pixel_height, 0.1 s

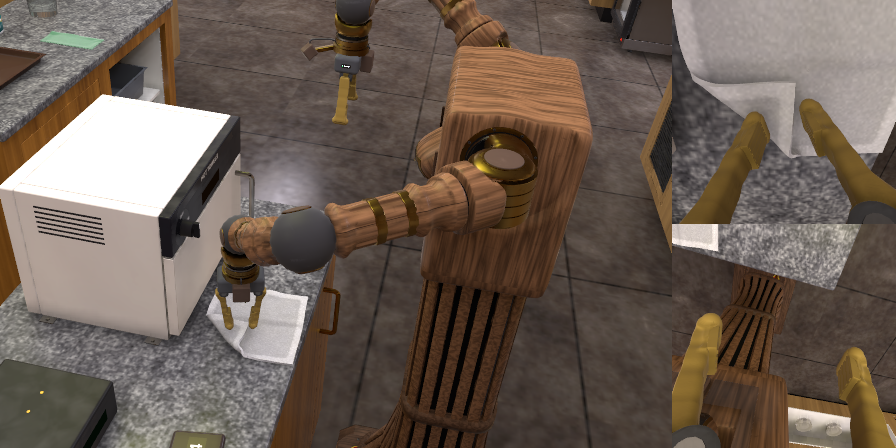R 69 633 1293, 0 100 0, 19 0 98, 100. L -112 964 998, 0 100 0, 99 0 13, 29. Camera 1007, 5 58 81, 100 -8 0

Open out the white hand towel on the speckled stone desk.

R345105374500500500500 L240322027500521500500
